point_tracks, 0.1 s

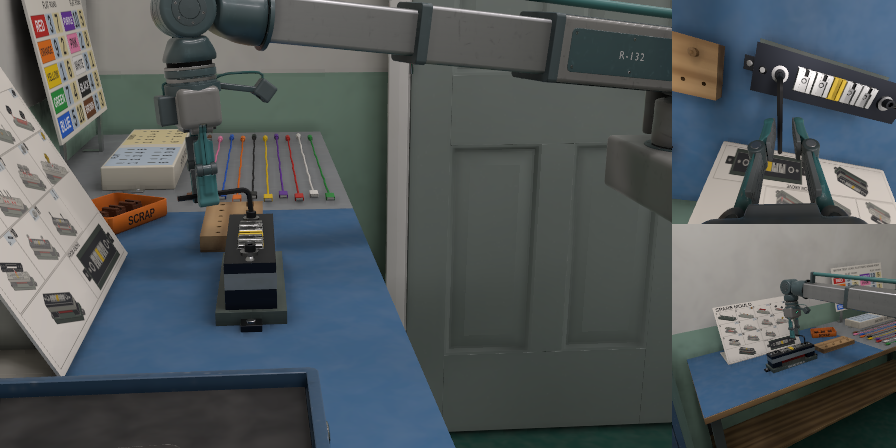R -167 -41 1147, 8 97 24, 37 19 -91, 20. Base. Camera 1217, 0 -97 -25
0: (192.5, 96.6, 1.119)
1: (200.1, 188.6, 1.165)
2: (207.6, 193.6, 1.129)
base: (0.000, 0.000, 0.000)

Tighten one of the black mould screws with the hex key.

0: (193.8, 97.0, 1.114)
1: (201.9, 189.5, 1.156)
2: (205.8, 192.7, 1.138)
